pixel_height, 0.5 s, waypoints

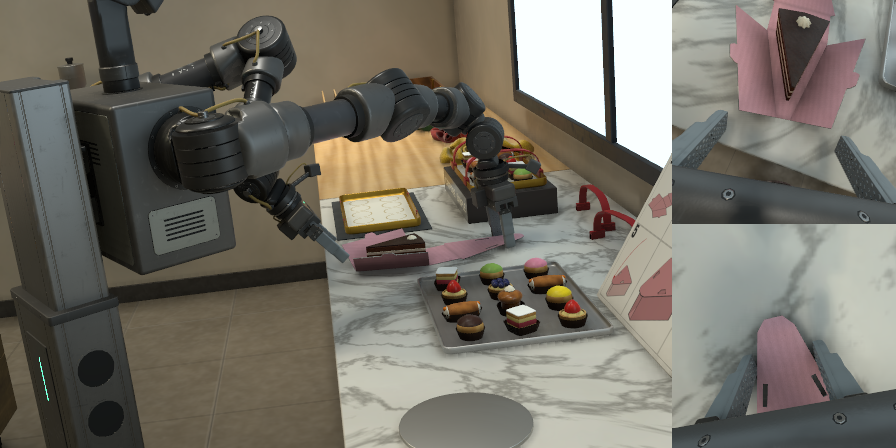R 274 570 1798, 11 99 2, 21 0 -98, 58. L -62 529 1728, 63 77 13, 20 0 -98, 110. Base. Camera 584, -3 27 96, 99 11 0

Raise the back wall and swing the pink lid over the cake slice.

R502236015500500500499 L361231076496499515452 B500500500
